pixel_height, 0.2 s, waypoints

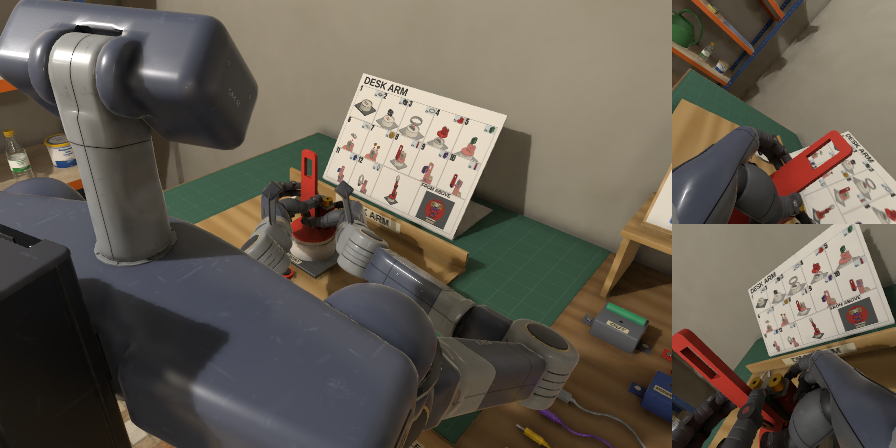R -13 548 883, -70 35 63, 67 1 74, 48, tips 15 4 125, 15 90 126, 6 43 74, -10 40 66, -22 40 60. L -44 500 873, 68 11 73, 73 -2 -68, 35, tips 15 -21 124, 24 -70 125, 7 -71 125, -10 -43 56, -22 -42 51. Base. Camera 657, 2 55 84, 100 -3 0

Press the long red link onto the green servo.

R319212107500500500499t500500500i500500500m500500500r501500500l501500500 L306194157500500500485t501482496i499508498m500509497r500500500l500500500 B500500500
